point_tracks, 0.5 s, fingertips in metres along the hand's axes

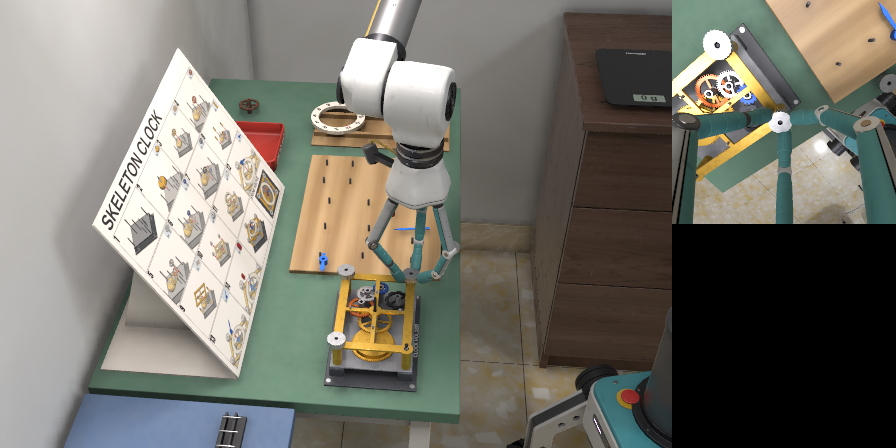R 110 69 1272, 2 76 64, 95 -21 22, 16, tips 0 -19 198, 11 6 198, -9 6 198. Base. Camera 946, -2 -76 -65
0: (416.2, 205.8, 1.195)
1: (401.4, 274.6, 1.268)
2: (425.0, 269.0, 1.276)
3 thumb: (0.000, -0.019, 0.198)
4 index: (0.011, 0.006, 0.198)
5 middle: (-0.009, 0.006, 0.198)
base: (0.000, 0.000, 0.000)

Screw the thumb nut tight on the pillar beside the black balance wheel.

0: (416.8, 204.3, 1.194)
1: (406.8, 272.1, 1.269)
2: (420.2, 269.3, 1.273)
3 thumb: (0.001, -0.010, 0.195)
4 index: (0.001, 0.001, 0.194)
5 middle: (-0.002, -0.001, 0.194)
